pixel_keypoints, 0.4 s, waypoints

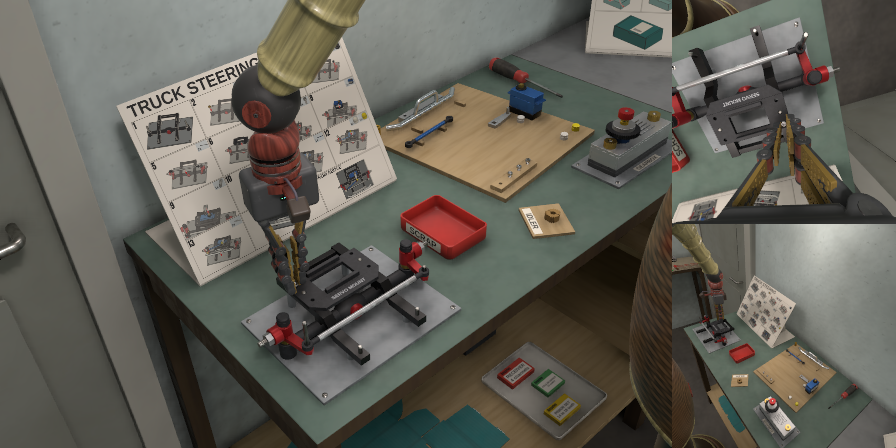R -62 71 1007, 8 79 61, -91 31 -29, 7. Base. Camera 1621, -7 -79 -61

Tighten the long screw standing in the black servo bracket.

R446471500470566501442579499 B500500500
